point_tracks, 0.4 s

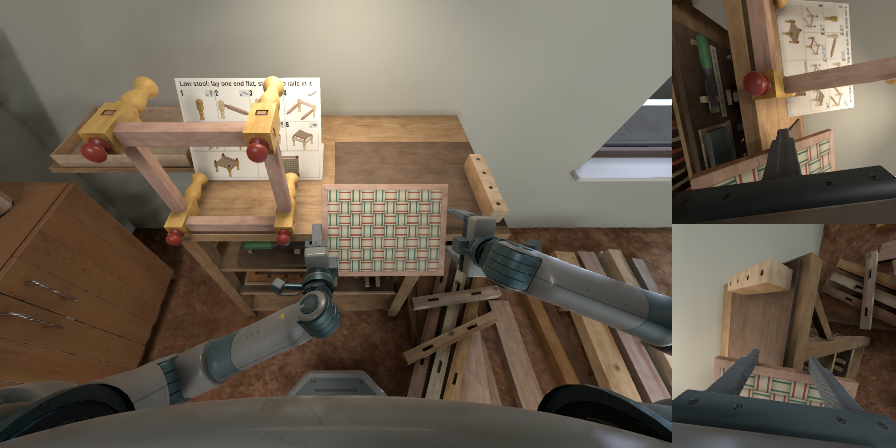R 306 16 721, 1 -22 98, 0 98 22, 90. L -50 14 715, -7 -61 79, -3 -79 -61, 0. Base. Head 0 54. Camera 650, 0 -58 -81
0: (470.5, 241.7, 0.604)
1: (450.6, 208.8, 0.709)
2: (446.9, 248.7, 0.733)
10: (316.7, 260.7, 0.620)
11: (315.9, 225.3, 0.709)
12: (316.4, 231.1, 0.721)
base: (0.000, 0.000, 0.000)
head: (0.001, 0.949)

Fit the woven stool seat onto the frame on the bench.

0: (467.2, 241.8, 0.603)
1: (446.0, 208.9, 0.708)
2: (442.5, 248.5, 0.731)
10: (320.8, 260.6, 0.619)
11: (320.8, 225.0, 0.707)
12: (321.3, 230.9, 0.720)
base: (-0.025, 0.013, 0.000)
